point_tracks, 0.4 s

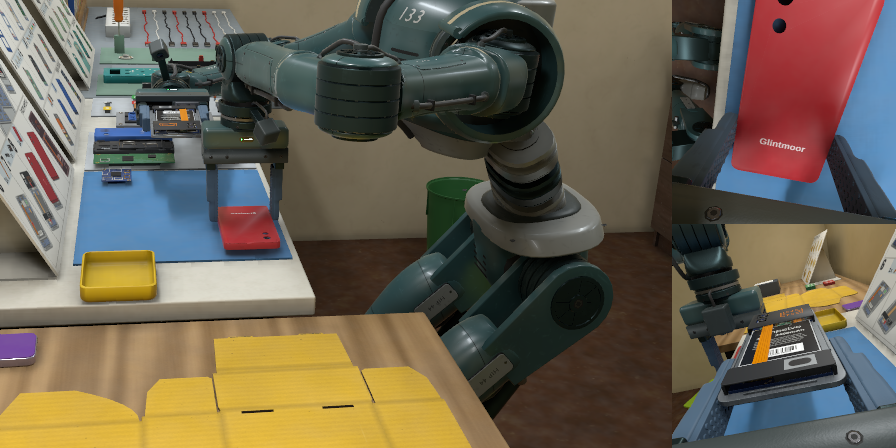R -234 -148 1490, 18 35 -92, -98 2 -19, 71. L -125 -18 1385, -4 94 34, -98 3 -19, 71. Base. Camera 487, 5 -94 -34
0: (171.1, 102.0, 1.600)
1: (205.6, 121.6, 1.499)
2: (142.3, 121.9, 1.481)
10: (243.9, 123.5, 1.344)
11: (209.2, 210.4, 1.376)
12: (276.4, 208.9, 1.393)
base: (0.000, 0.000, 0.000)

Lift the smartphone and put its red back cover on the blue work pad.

0: (171.2, 101.9, 1.600)
1: (201.9, 121.4, 1.497)
2: (146.2, 121.6, 1.482)
10: (244.0, 129.9, 1.347)
11: (213.3, 216.4, 1.380)
12: (272.2, 215.0, 1.395)
